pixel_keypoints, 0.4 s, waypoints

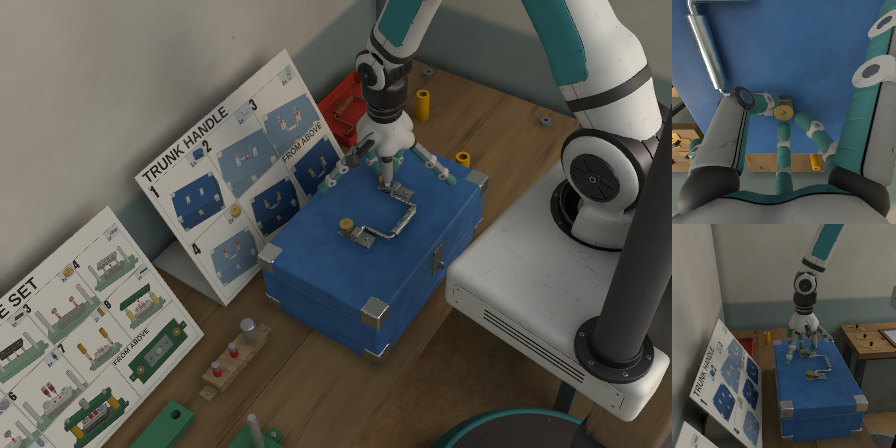R 90 -88 1446, 6 66 75, -2 -75 66, 29, tips 0 -23 147, 113 -37 129, 13 18 146, -13 18 147, -113 -36 129. Base. Camera 1213, -5 -66 -75

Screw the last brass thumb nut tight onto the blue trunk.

R548354502549441503548415500t500502500i500500500m499499500r501499500l500500500 B500500500
